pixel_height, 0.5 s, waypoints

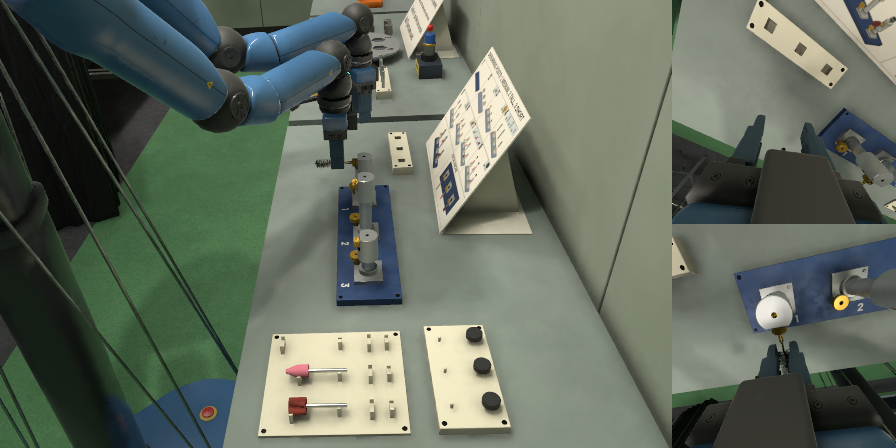R -27 583 1079, 0 100 0, -2 0 -100, 17. L 30 565 1288, 0 100 0, 37 0 -93, 52. Base. Camera 707, -3 57 82, 100 5 0

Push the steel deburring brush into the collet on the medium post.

R337159125500502500515 L359112142 B500500500
